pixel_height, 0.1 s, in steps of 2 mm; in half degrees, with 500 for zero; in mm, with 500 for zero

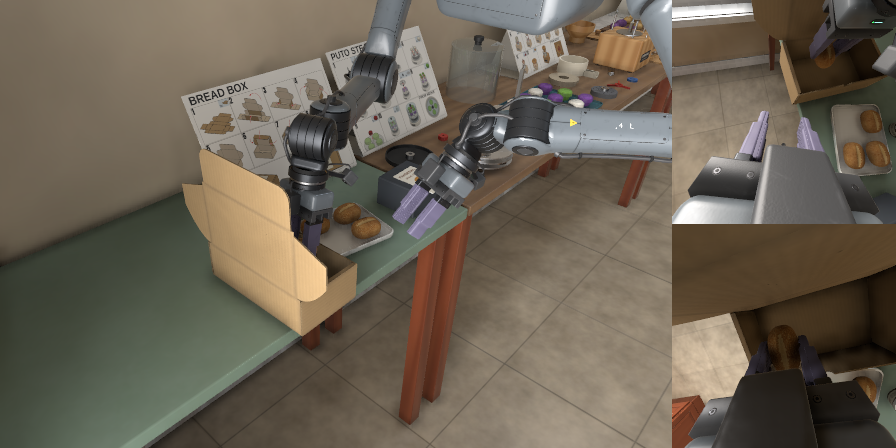R -58 599 813, -12 97 -19, -68 6 73, 41. L 139 549 825, -59 76 -27, -41 1 91, 43. Camera 1520, 1 56 83, 100 -1 0

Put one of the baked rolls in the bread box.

R293269445498492499498 L408222486500500500500
